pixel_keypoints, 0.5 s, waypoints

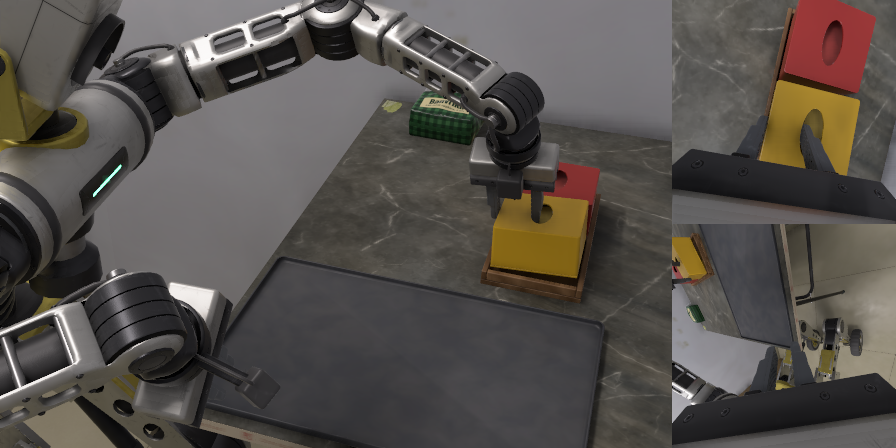R -113 144 859, 16 34 93, -22 93 -30, 20. L 253 -19 1277, 17 62 76, 95 11 -30, 45. Base. Camera 756, 1 -84 -54

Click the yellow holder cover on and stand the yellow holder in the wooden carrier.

R339684500386694500375755500 L681415495700498502659488499
